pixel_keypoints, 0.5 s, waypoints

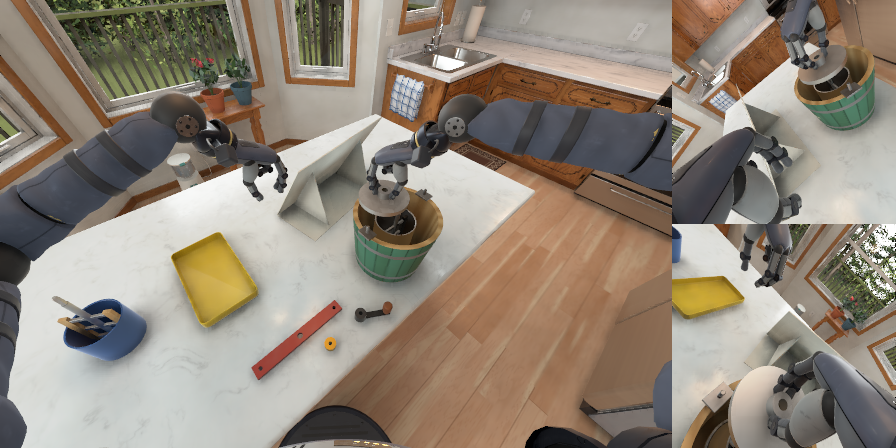R 114 -79 582, 0 67 75, -80 -45 40, 24, tips 15 26 124, 24 64 126, 6 65 126, -10 42 56, -22 41 51. L -153 -76 565, 0 67 74, -74 50 -45, 34, tips 15 -23 124, 23 -71 126, 6 -71 126, -10 -40 67, -22 -39 60. Base. Head -2 48. Camera 662, 0 -67 -74

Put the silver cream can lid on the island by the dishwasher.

R496415506501483508493474502t501514497i499492498m500493497r500500500l501500500 L420378501420458498443441503t500500500i500500500m500499500r500500500l501500499 B500500500
